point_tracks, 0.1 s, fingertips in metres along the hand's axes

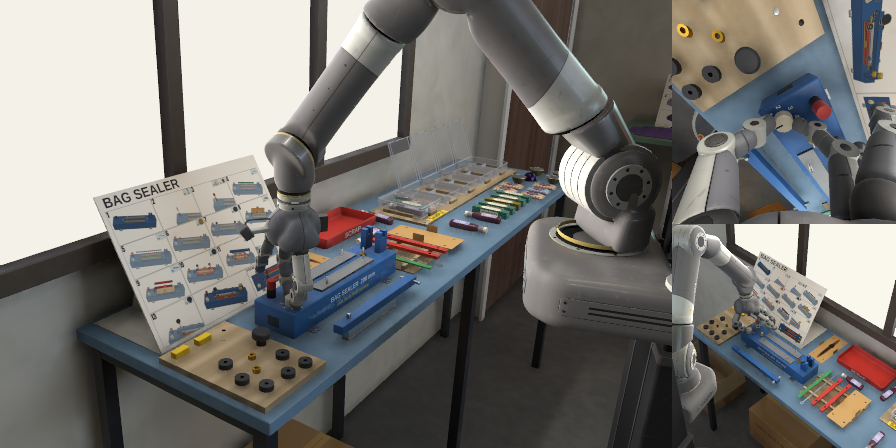R -83 129 1190, -4 92 38, -38 -37 85, 20, tips 0 -23 175, 30 114 166, 0 21 177, -30 111 167. Base. Camera 595, 3 -94 -34
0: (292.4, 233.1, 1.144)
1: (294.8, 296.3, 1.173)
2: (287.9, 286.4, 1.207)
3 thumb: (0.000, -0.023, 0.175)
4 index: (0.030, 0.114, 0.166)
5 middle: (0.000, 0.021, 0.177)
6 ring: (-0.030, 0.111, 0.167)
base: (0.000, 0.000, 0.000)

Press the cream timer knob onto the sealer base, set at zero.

0: (292.7, 232.2, 1.145)
1: (293.8, 293.7, 1.180)
2: (289.4, 287.4, 1.201)
3 thumb: (0.000, 0.000, 0.165)
4 index: (0.030, 0.106, 0.171)
5 middle: (0.000, -0.016, 0.159)
6 ring: (-0.030, 0.103, 0.173)
